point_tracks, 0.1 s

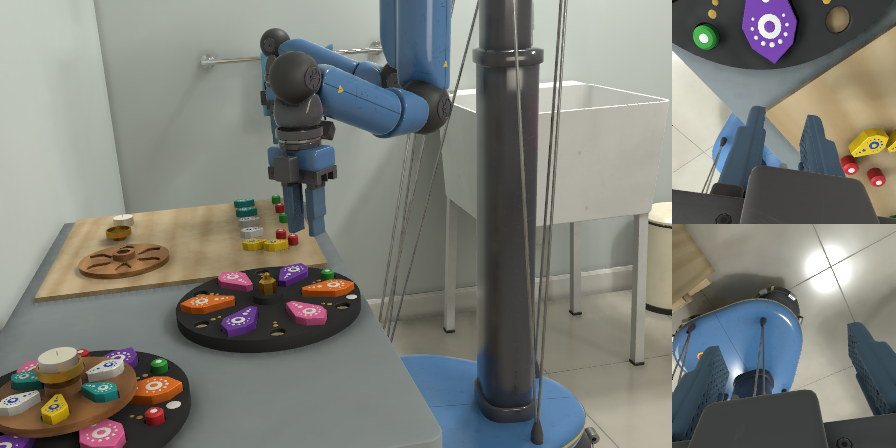R -132 -223 1848, 6 95 30, 14 -30 94, 94. L -45 2 1125, 6 95 30, -80 -13 59, 30. Base. Camera 1207, -6 -95 -30
0: (278.2, 86.0, 1.812)
1: (277.5, 138.5, 1.794)
2: (286.8, 129.9, 1.902)
10: (299.4, 147.1, 1.090)
11: (293.0, 222.1, 1.140)
12: (318.2, 226.3, 1.111)
base: (0.000, 0.000, 0.000)

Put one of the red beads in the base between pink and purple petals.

10: (287.6, 141.7, 1.142)
11: (283.1, 213.3, 1.194)
12: (304.6, 217.9, 1.161)
